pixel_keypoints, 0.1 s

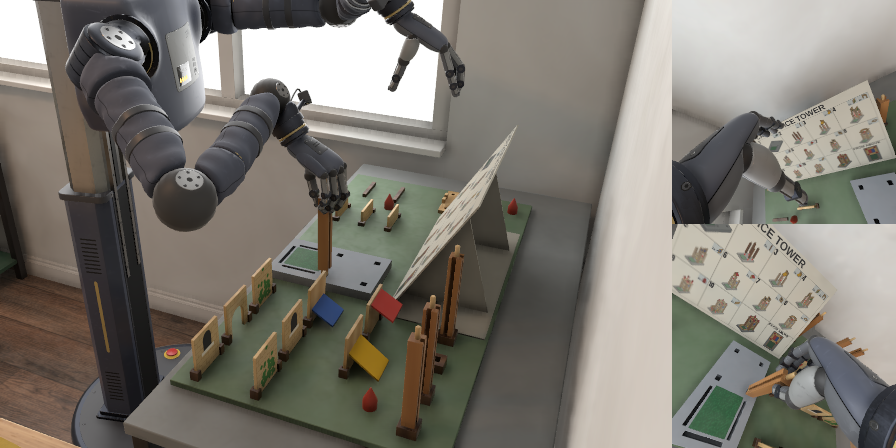R -18 -41 1299, 0 88 48, 91 20 -36, 17, tips 15 30 125, 21 61 126, 4 63 125, -12 55 122, -28 57 109. L 166 -255 1268, -2 88 48, -99 -10 14, 96, tips 15 12 123, 21 -106 124, 4 -106 125, -13 -107 122, -28 -104 102. Base. Camera 784, 2 -88 -48

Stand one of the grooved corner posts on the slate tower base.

R489382501485467499495470503t502517495i499485495m500495499r500501500l500501500 L592198500 B500500500
